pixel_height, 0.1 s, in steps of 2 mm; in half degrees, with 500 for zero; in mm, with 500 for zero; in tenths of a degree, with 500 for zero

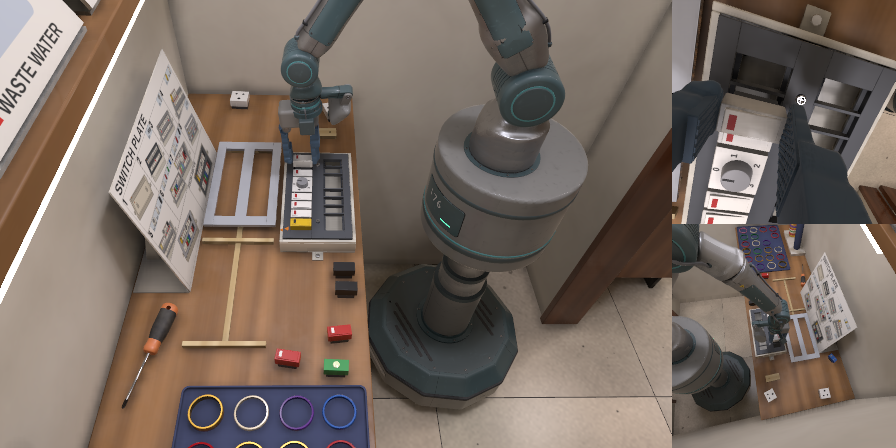R -27 797 882, 9 100 0, 100 -9 2, 43. Base. Camera 1731, 3 76 65, 100 -4 0

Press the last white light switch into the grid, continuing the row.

R311155467500500500491 B500500500
